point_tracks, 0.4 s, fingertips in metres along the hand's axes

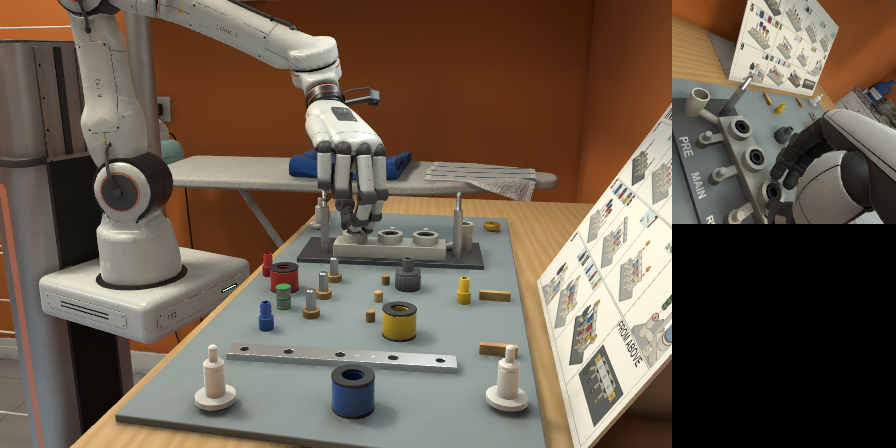R 29 -7 982, -3 99 13, 42 13 -90, 24, tips 21 43 176, 34 88 178, 9 87 178, -14 58 90, -31 56 80. Base. Camera 320, -1 -97 -26
0: (356.4, 142.8, 0.966)
1: (347.4, 216.9, 1.001)
2: (359.8, 220.3, 0.962)
3 thumb: (0.021, 0.043, 0.176)
4 index: (0.034, 0.088, 0.178)
5 middle: (0.009, 0.087, 0.178)
6 ring: (-0.014, 0.058, 0.090)
7 little: (-0.031, 0.056, 0.080)
base: (0.000, 0.000, 0.000)

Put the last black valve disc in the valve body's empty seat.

0: (356.7, 139.0, 0.965)
1: (348.3, 213.5, 0.999)
2: (359.6, 216.5, 0.963)
3 thumb: (0.021, 0.045, 0.177)
4 index: (0.034, 0.087, 0.178)
5 middle: (0.009, 0.088, 0.178)
6 ring: (-0.014, 0.057, 0.094)
7 little: (-0.031, 0.056, 0.083)
